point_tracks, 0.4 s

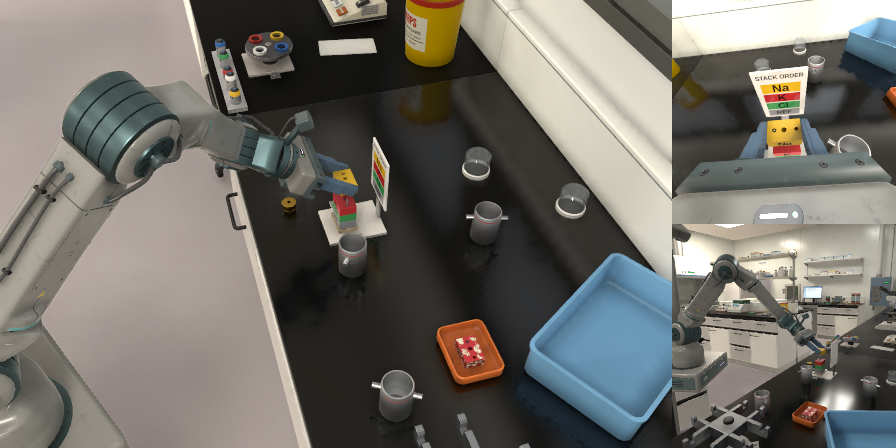R 16 -79 1208, 80 21 57, 28 70 -65, 45. Camera 937, -1 -69 -72
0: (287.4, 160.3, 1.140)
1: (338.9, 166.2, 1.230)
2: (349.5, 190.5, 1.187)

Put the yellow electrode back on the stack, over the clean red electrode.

0: (287.6, 163.5, 1.146)
1: (339.6, 171.0, 1.232)
2: (348.6, 191.5, 1.196)
